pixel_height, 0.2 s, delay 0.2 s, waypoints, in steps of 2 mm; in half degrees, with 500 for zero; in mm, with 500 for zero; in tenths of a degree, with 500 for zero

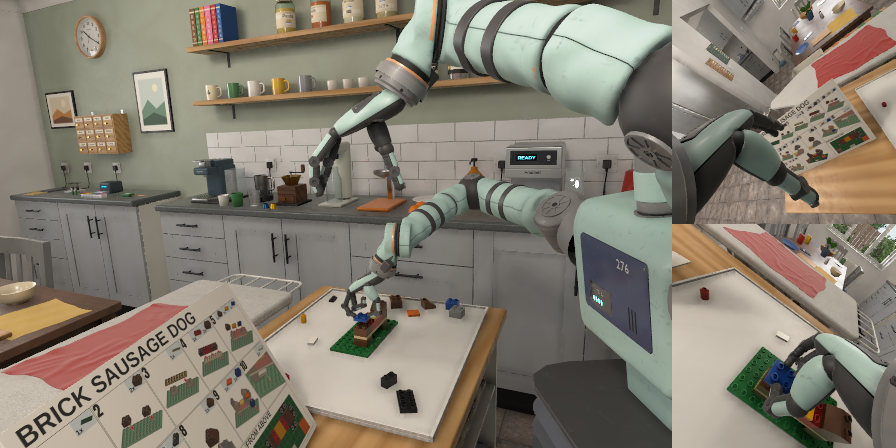R 35 459 1020, 1 96 -26, -88 13 45, 17, tips 14 19 91, 14 59 91, 5 38 54. L 24 86 591, 0 100 0, 100 0 -3, 81, tips 13 10 103, 18 -89 104, 3 -90 105. Base. Camera 1385, -1 22 98, 100 6 0

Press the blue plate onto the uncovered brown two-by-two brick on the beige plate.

R361320461500500500485t500502499i500496499m500499501 L359183650500500500500 B500500500
